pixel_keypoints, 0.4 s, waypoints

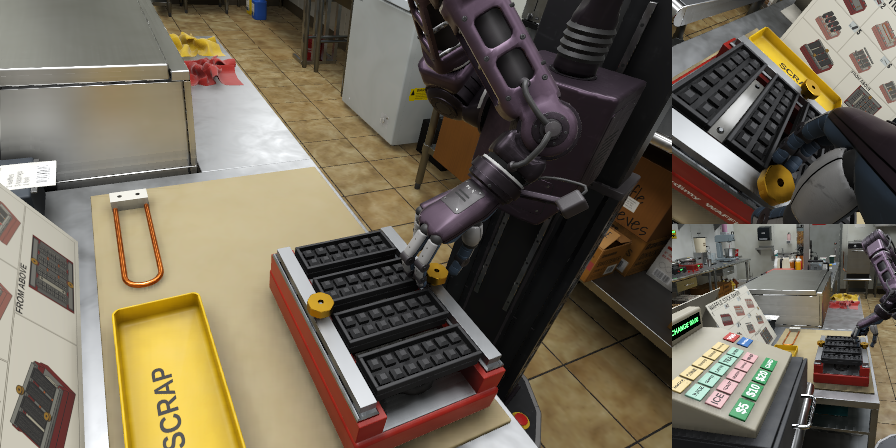R 125 59 563, -10 79 60, -92 15 -36, 39, tips 13 14 104, 20 65 106, 5 65 105, -8 33 55, -18 33 50. Base. Camera 484, 11 -79 -60

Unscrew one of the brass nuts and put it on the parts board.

R625449499617578472581562526t500507500i500491500m500492500l500500500 B500500500
